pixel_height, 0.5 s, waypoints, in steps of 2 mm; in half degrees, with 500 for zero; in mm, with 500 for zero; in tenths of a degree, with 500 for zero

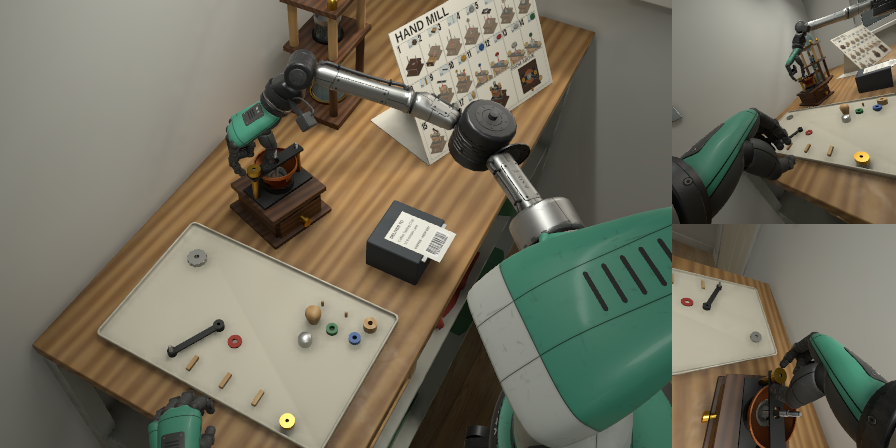R -163 987 931, -1 100 0, -95 -1 -30, 17, tips 16 24 125, 16 68 125, 6 43 70, -9 40 63, -22 39 56. L -201 1035 452, 13 83 54, 20 51 -84, 16, tips 15 -32 124, 21 -62 125, 4 -62 125, -13 -63 122, -28 -65 109. Base. Camera 2004, -1 78 63, 100 1 0

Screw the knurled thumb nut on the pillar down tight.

R252167508500500500483t490516499i510484498m500500500r500500499l500500500 L206420484500500500501t500500500i500500500m500499500r500499500l500501500 B500500500
